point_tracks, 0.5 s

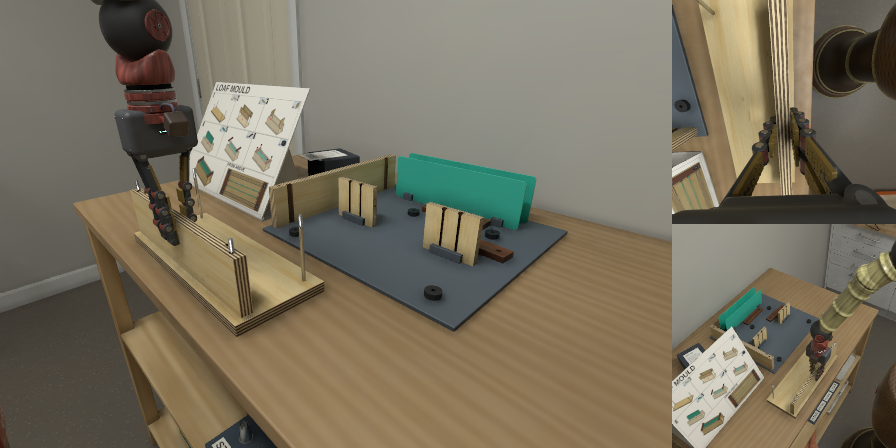R -246 4 593, 2 92 40, -73 29 -62, 18. Base. Camera 325, -1 -92 -40
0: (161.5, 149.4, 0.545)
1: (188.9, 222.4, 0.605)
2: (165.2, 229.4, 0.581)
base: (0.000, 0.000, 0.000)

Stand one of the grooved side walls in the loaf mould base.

0: (161.9, 153.1, 0.546)
1: (196.4, 223.3, 0.613)
2: (157.5, 235.2, 0.575)
